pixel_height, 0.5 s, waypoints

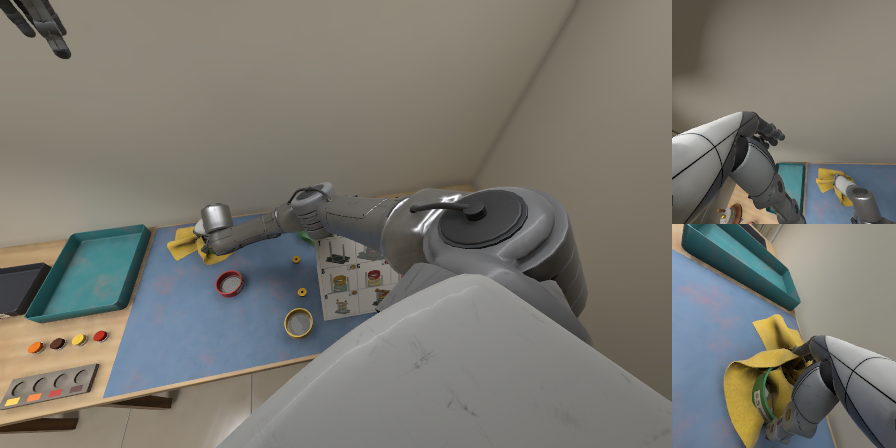R -431 756 509, 6 99 14, -92 0 39, 75, tips 11 4 134, 25 95 136, 7 96 136, -11 91 131. L -392 113 426, 0 100 0, 69 0 -73, 104, tips 9 10 133, 25 -112 135, 6 -113 135, -11 -113 131. Base. Head -43 52. Camera 783, 0 79 62, 100 0 0

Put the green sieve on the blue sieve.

R214237054500508500485t501522499i499486499m500493499r500500500 L056034670 B500500500
